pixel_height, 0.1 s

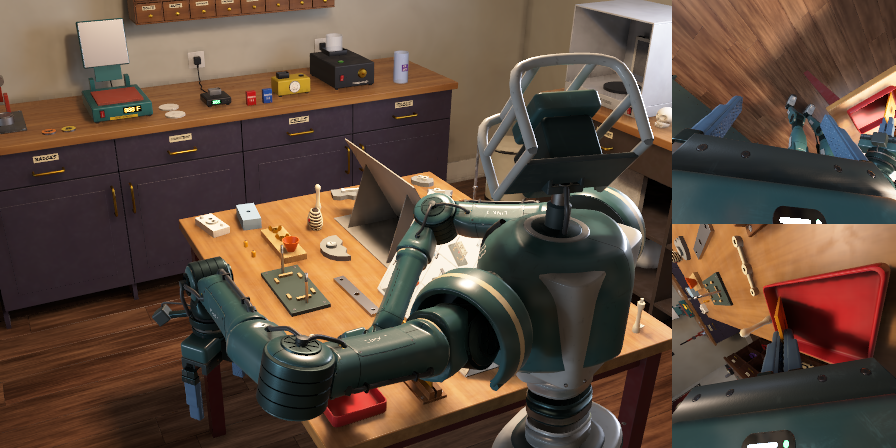R 12 973 1299, -30 71 64, 30 70 -64, 3. L -197 787 993, 0 100 0, 44 0 90, 110. Base. Camera 1053, 0 44 90, 100 1 0

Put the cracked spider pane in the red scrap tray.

R344369074499500500531 L218388266 B500500500
